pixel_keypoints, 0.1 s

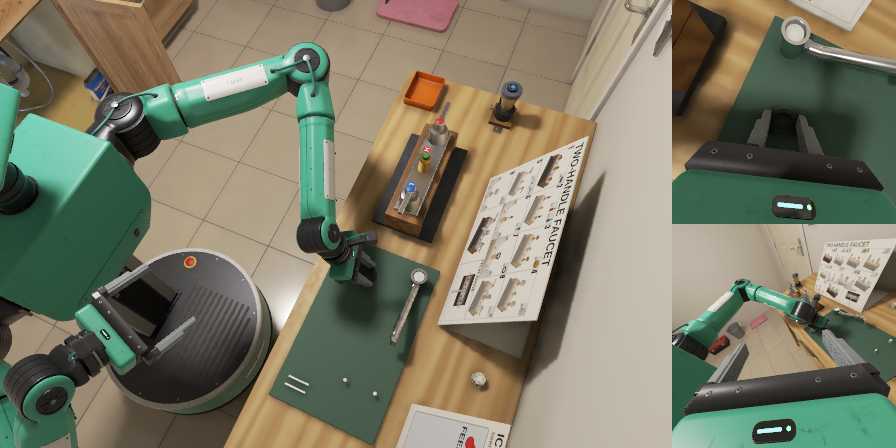R -281 121 809, 63 -51 59, 70 70 -15, 110. L 77 118 1176, 55 45 70, -18 89 -43, 38. Base. Camera 1937, -7 -44 -90

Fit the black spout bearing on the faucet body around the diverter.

R263679500304566500355652500 L504539494529584496533556492 B500500500
